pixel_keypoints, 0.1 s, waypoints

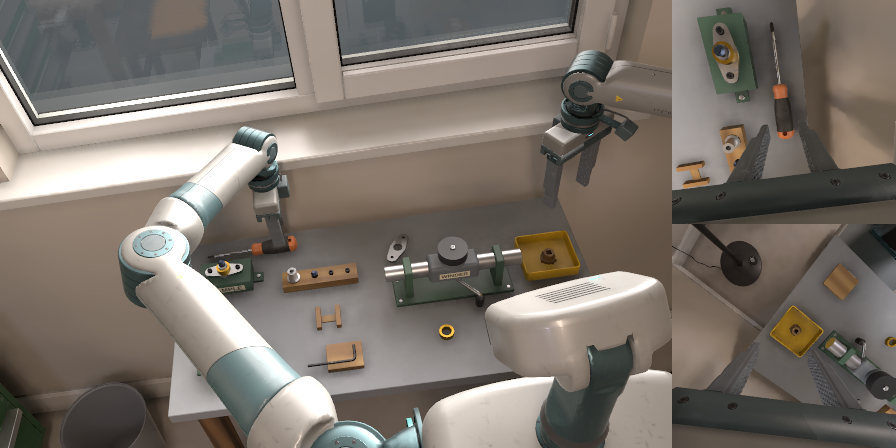R 440 -66 1293, 12 66 74, -82 49 -31, 78. L -125 15 1461, 10 60 79, -10 -79 61, 46. Base. Camera 1151, -11 -66 -74

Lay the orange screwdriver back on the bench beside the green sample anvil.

R738377500746429500709465500 L422423432433463437434500435 B500500500
